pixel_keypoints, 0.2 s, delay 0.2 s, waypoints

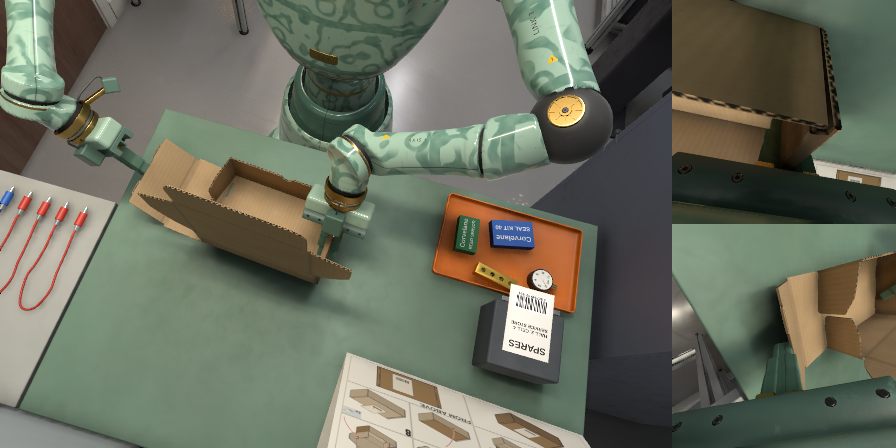R -348 -99 817, 51 47 72, 79 7 -61, 0. L -17 50 813, -23 75 62, 94 34 -6, 9. Base. Camera 1591, 6 -34 -94

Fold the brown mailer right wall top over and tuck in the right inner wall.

R268376533325433521330433519 L504464507496543507485536507 B500500500
